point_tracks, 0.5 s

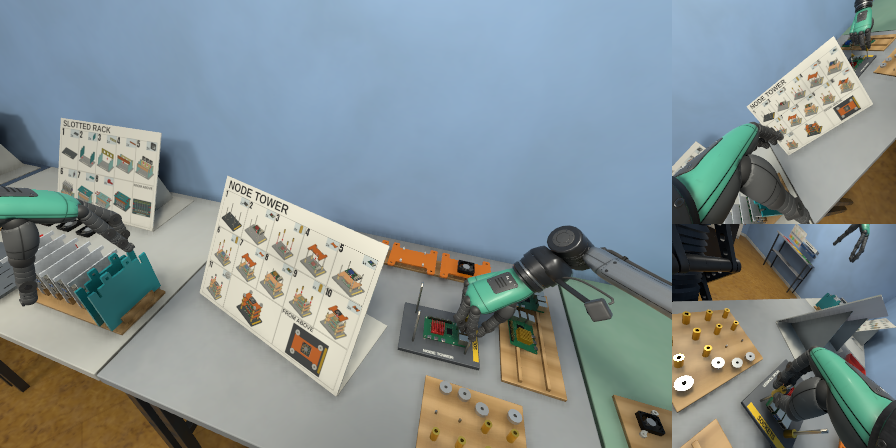R 262 203 603, -6 80 59, -100 -1 -9, 3, tips 15 37 124, 24 54 126, 6 55 126, -10 42 58, -22 41 52. L -338 57 424, 0 80 59, -55 50 -67, 96, tips 15 12 123, 21 -106 124, 4 -106 125, -13 -107 122, -28 -104 102. Base. Head 5 34. Camera 611, 0 -80 -59
0: (497.2, 287.1, 0.532)
1: (479.8, 330.5, 0.604)
2: (468.3, 330.7, 0.602)
3: (0.015, 0.037, 0.124)
4: (0.024, 0.054, 0.126)
5: (0.006, 0.055, 0.126)
6: (-0.010, 0.042, 0.058)
7: (-0.022, 0.041, 0.052)
10: (27.6, 187.3, 0.352)
11: (27.4, 294.6, 0.385)
12: (123.1, 242.5, 0.462)
13: (0.015, 0.012, 0.123)
14: (0.021, -0.106, 0.124)
15: (0.004, -0.106, 0.125)
16: (-0.013, -0.107, 0.122)
17: (-0.028, -0.104, 0.102)
base: (0.000, 0.000, 0.000)
head: (0.085, 0.595)

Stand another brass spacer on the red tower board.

0: (489.9, 304.1, 0.557)
1: (473.5, 343.8, 0.629)
2: (463.7, 344.0, 0.627)
3: (0.016, 0.045, 0.122)
4: (0.023, 0.049, 0.124)
5: (0.006, 0.051, 0.124)
6: (-0.010, 0.041, 0.058)
7: (-0.021, 0.041, 0.053)
10: (27.4, 187.3, 0.352)
11: (27.2, 294.7, 0.384)
12: (123.0, 242.6, 0.462)
